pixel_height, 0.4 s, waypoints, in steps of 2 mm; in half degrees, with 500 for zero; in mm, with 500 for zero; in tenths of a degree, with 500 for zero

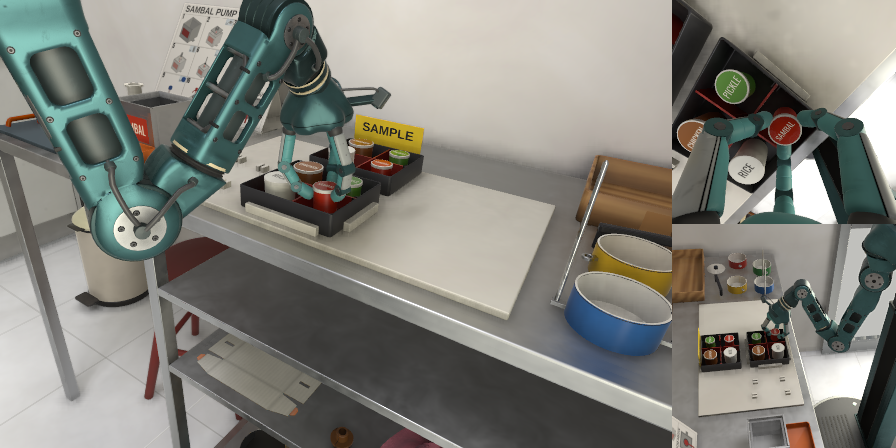R 1 254 612, 16 99 3, -38 9 -92, 34, tips 0 -24 152, 23 13 152, -22 13 152. Base. Camera 1173, 3 46 89, 100 -6 0

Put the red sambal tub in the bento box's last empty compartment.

R324195452500500500485t500503499i497498499m503498499 B500500500
